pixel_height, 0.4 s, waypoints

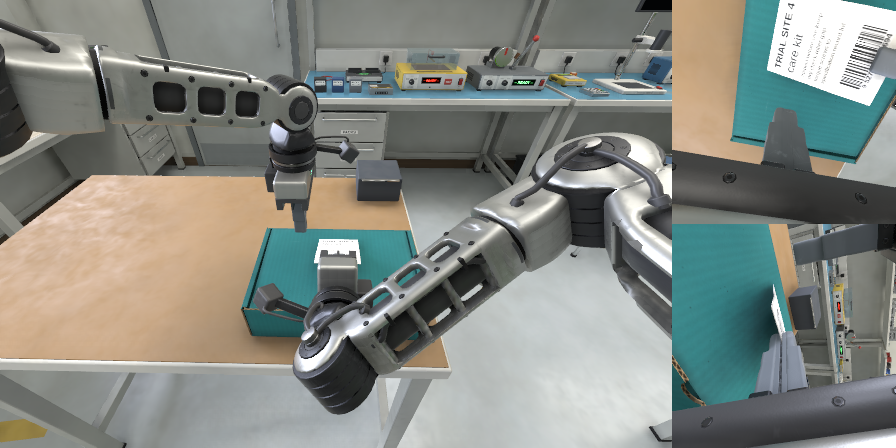R 5 345 314, 3 35 94, 1 -94 35, 0. L -63 329 390, 0 100 0, -2 0 -100, 0. Base. Head 0 40. Camera 475, 0 64 77, 100 0 0

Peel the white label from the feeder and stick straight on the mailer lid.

R338270117500500500501 L324229134500500500500 B500500500 E499500
